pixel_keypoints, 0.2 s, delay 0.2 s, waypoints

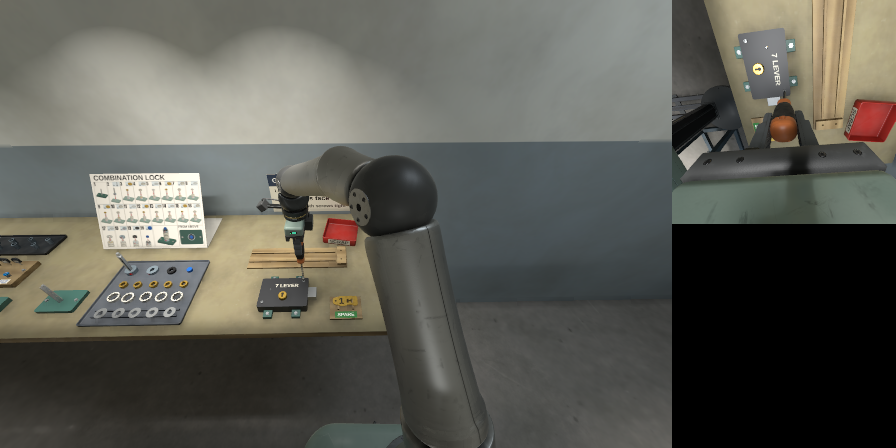R -110 67 750, -2 76 65, 1 -65 76, 31. Camera 750, 0 -76 -65

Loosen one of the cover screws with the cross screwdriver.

R459486509465539514460526499
